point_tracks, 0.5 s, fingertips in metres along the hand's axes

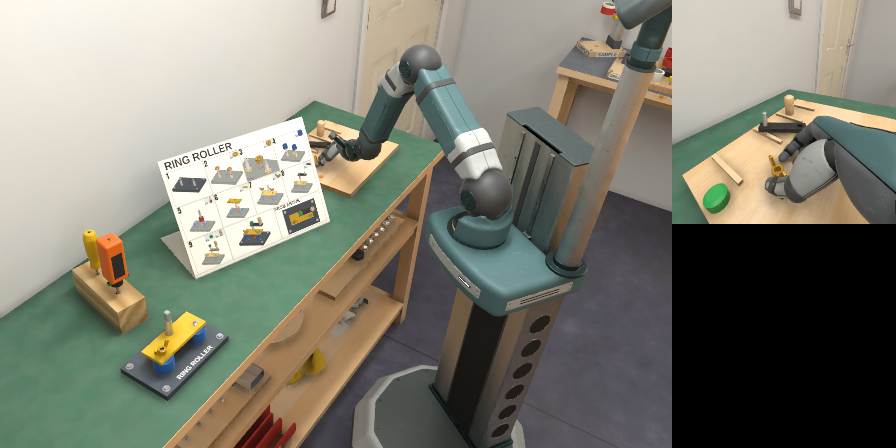R -49 -198 2029, -73 46 51, 20 -57 80, 15, tips 15 26 124, 15 68 125, 6 44 74. Base. Camera 1133, 7 -78 -62
0: (347.9, 139.0, 1.968)
1: (318.0, 162.1, 2.015)
2: (320.5, 156.5, 2.043)
3 thumb: (0.015, 0.026, 0.124)
4 index: (0.015, 0.068, 0.125)
5 middle: (0.006, 0.044, 0.074)
base: (0.000, 0.000, 0.000)

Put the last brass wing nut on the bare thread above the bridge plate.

0: (347.9, 139.3, 1.969)
1: (318.4, 161.6, 2.020)
2: (320.2, 157.5, 2.041)
3 thumb: (0.015, 0.032, 0.124)
4 index: (0.016, 0.061, 0.126)
